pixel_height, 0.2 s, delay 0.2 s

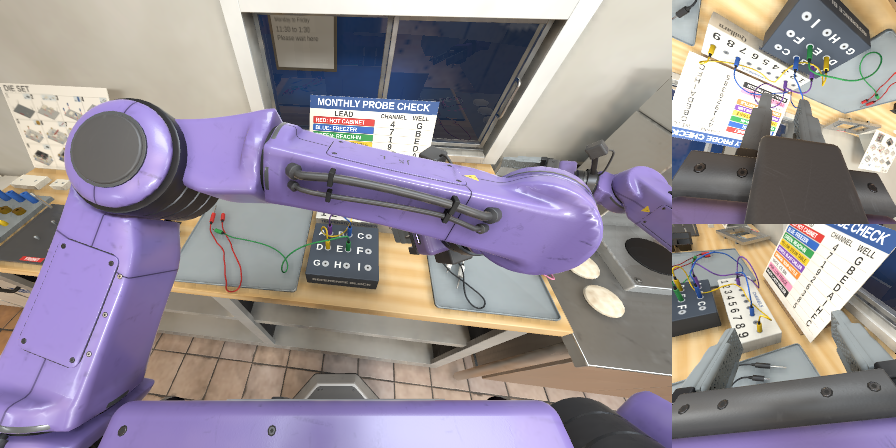R 412 371 440, -81 28 52, 46 -25 85, 94. L 127 322 239, -19 82 54, -94 0 -33, 27. Base. Head 0 52. Camera 595, 0 78 62, 100 0 0

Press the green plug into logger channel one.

R502177224 L358228240508486505500 B500500500 E500499
